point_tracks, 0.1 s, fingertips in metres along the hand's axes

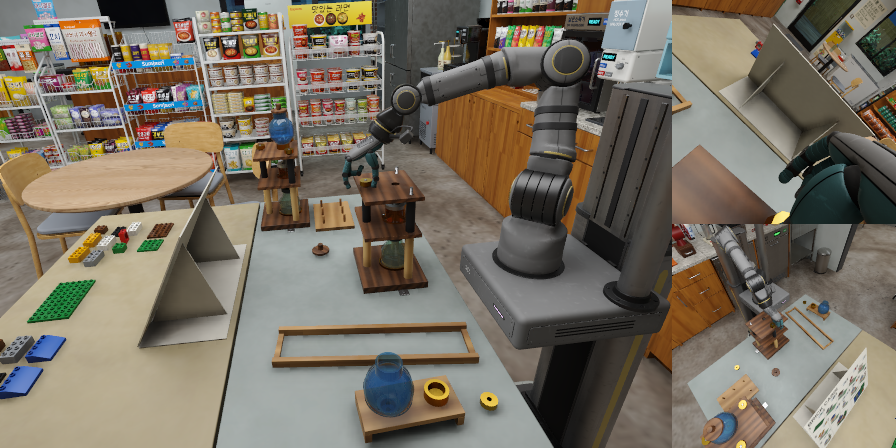R 58 -97 944, 5 89 46, -100 6 0, 32, tips 15 8 105, 13 68 105, 5 36 62. Base. Camera 615, -5 -89 -46
0: (357.9, 133.0, 0.890)
1: (370.1, 182.0, 0.944)
2: (348.5, 183.3, 0.945)
3 thumb: (0.015, 0.008, 0.105)
4 index: (0.013, 0.068, 0.105)
5 middle: (0.005, 0.036, 0.062)
base: (0.000, 0.000, 0.000)

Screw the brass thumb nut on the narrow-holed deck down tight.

0: (363.6, 130.6, 0.904)
1: (374.6, 179.1, 0.959)
2: (354.6, 180.3, 0.959)
3 thumb: (0.013, 0.010, 0.105)
